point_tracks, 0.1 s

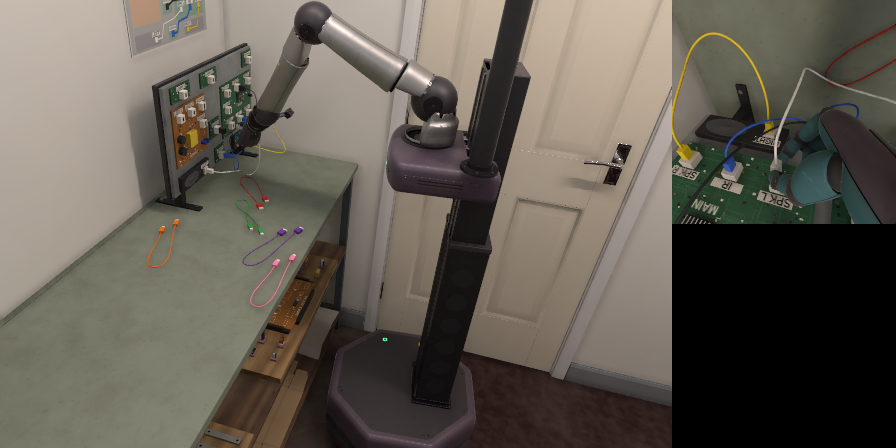R -319 -326 1697, -58 -43 70, -3 86 50, 1, tips 16 36 124, 16 59 125, 7 45 63, -10 43 56, -22 42 51. Base. Camera 1667, 7 -84 -53
0: (257.9, 138.1, 1.614)
1: (241.2, 124.3, 1.692)
2: (241.6, 130.1, 1.703)
3: (0.016, 0.036, 0.124)
4: (0.016, 0.059, 0.125)
5: (0.007, 0.045, 0.063)
6: (-0.010, 0.043, 0.056)
7: (-0.022, 0.042, 0.051)
base: (0.000, 0.000, 0.000)

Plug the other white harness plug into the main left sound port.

0: (257.7, 138.1, 1.614)
1: (240.0, 124.4, 1.691)
2: (240.9, 129.9, 1.702)
3: (0.017, 0.049, 0.120)
4: (0.018, 0.046, 0.121)
